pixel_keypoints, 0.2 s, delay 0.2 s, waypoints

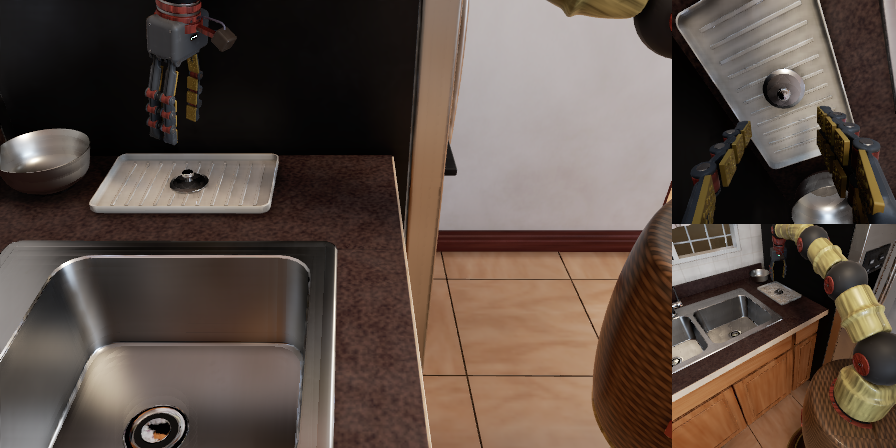R -259 -172 997, -16 76 63, -38 54 -75, 70. Camera 731, -1 -82 -58

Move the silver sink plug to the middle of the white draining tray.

R339214483355304485323336484
